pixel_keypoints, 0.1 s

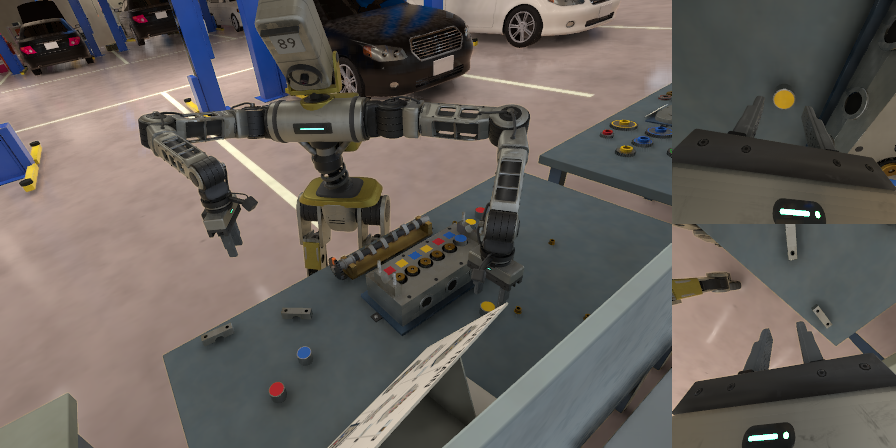R -254 57 917, 14 81 57, -5 58 -81, 35. L 370 173 876, 13 81 57, -54 -42 72, 53. Base. Camera 758, -14 -81 -57

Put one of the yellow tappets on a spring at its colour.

R384473500 L657552504639595503665621503 B500500500
